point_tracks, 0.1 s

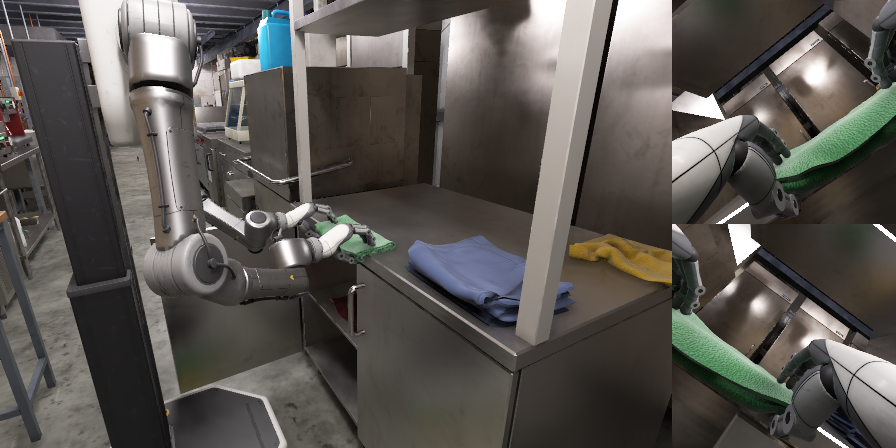R 70 71 1061, 70 44 56, 52 -86 3, 45, tips 13 18 134, 25 78 135, 6 80 135, -11 80 131. L -28 12 1243, 72 46 53, -54 84 0, 51, tips 12 -13 134, 25 -81 136, 7 -79 135, -11 -81 132. Base. Camera 1280, -2 -95 -32
0: (329.8, 230.0, 0.993)
1: (354.0, 258.3, 1.060)
2: (365.9, 238.4, 1.062)
3: (0.013, 0.018, 0.134)
4: (0.025, 0.078, 0.135)
5: (0.006, 0.080, 0.135)
6: (-0.011, 0.080, 0.131)
10: (298.7, 209.4, 1.180)
11: (320.8, 235.8, 1.243)
12: (332.4, 217.7, 1.243)
13: (0.012, -0.013, 0.134)
14: (0.025, -0.081, 0.136)
15: (0.007, -0.079, 0.135)
16: (-0.011, -0.081, 0.132)
base: (0.000, 0.000, 0.000)

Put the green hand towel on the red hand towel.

0: (329.4, 229.1, 0.991)
1: (354.0, 256.4, 1.058)
2: (364.6, 239.2, 1.060)
3: (0.014, 0.022, 0.134)
4: (0.025, 0.073, 0.135)
5: (0.006, 0.075, 0.135)
6: (-0.011, 0.075, 0.131)
10: (298.4, 208.8, 1.178)
11: (321.4, 234.1, 1.241)
12: (331.4, 218.3, 1.242)
13: (0.013, -0.018, 0.134)
14: (0.025, -0.075, 0.136)
15: (0.007, -0.074, 0.135)
16: (-0.011, -0.075, 0.132)
